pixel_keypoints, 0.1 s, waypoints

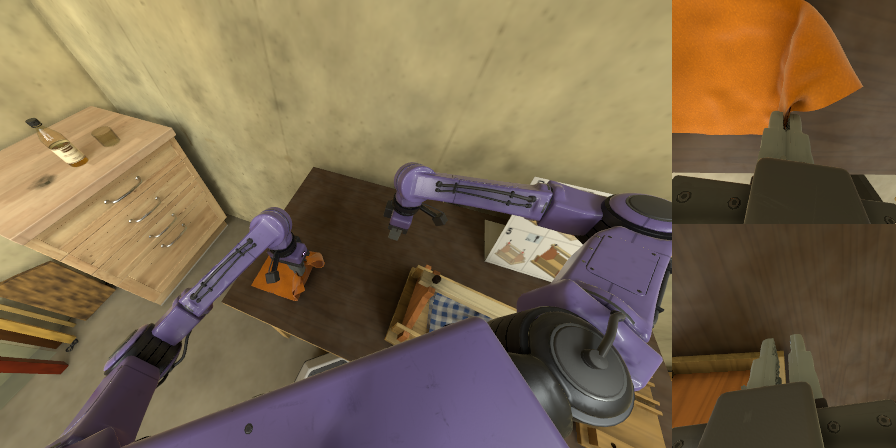R 175 27 667, 0 57 82, 37 -76 53, 14. L -109 135 666, 18 62 77, 93 16 -34, 4. Base. Head -17 55. Camera 711, 0 -58 -82

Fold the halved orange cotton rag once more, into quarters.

R567474499556518500559505500 L411522581439557543436556544 B500500500 E505501
